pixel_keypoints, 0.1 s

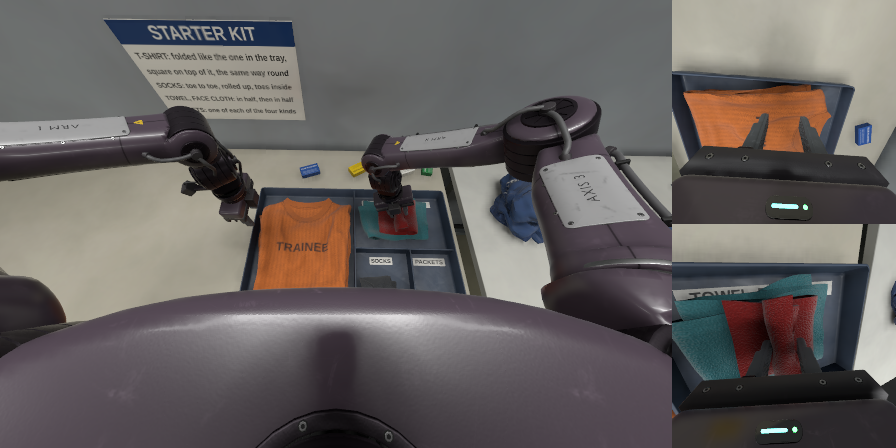R 211 -38 754, 40 39 83, 92 -17 -36, 36. L -236 -28 624, -1 38 93, 3 -92 38, 44. Base. Head 0 63. Camera 725, 0 -45 -89

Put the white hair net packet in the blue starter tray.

R549455499 L397451500 B500500500 E500500
